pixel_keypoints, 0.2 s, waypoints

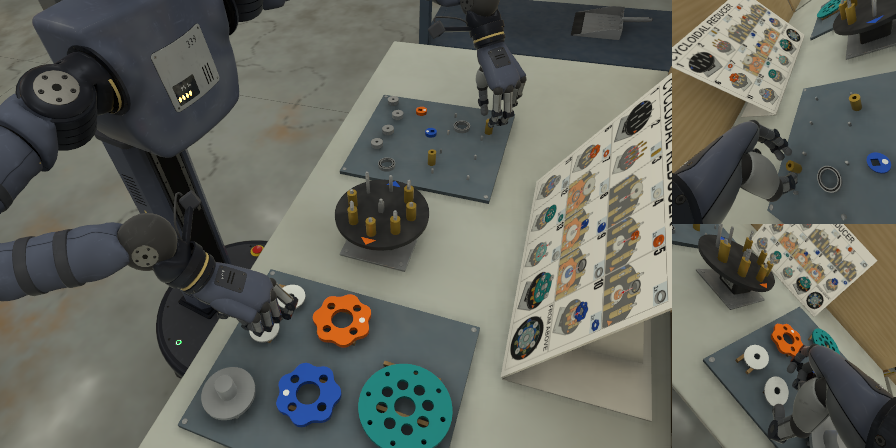R -116 145 804, 10 68 73, 99 1 -14, 32, tips 15 15 108, 16 79 109, 6 43 75, -10 40 66, -22 39 60. L 315 -222 1074, 10 68 73, -34 -67 66, 26, tips 15 -27 124, 23 -67 125, 7 -67 125, -10 -40 66, -22 -39 59. Base. Camera 707, -9 -68 -73

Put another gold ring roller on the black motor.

R406568500407638500442640500t500500500i500500500m500500500r500500500l500500500 L658270512t500499500i500500500m500500500r500500500l500500500 B500500500
